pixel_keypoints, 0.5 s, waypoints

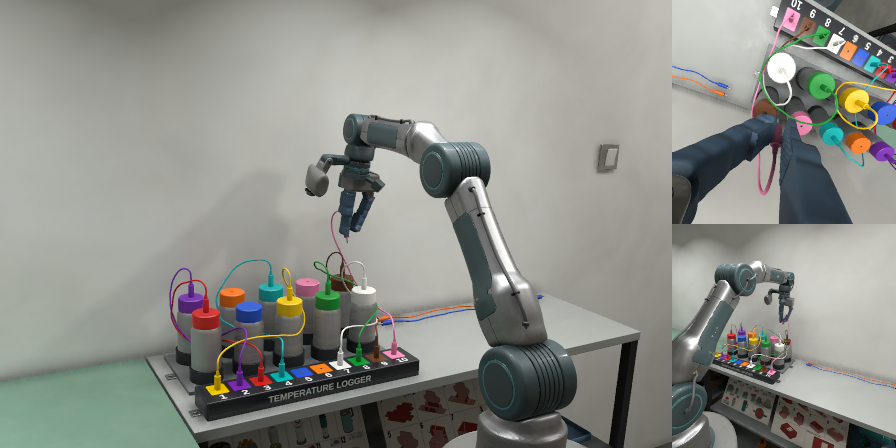R 25 14 1693, -16 96 24, -82 1 -57, 11. Base. Camera 691, 3 -97 -22

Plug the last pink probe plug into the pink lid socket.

R480485483475545501467544508 B500500500
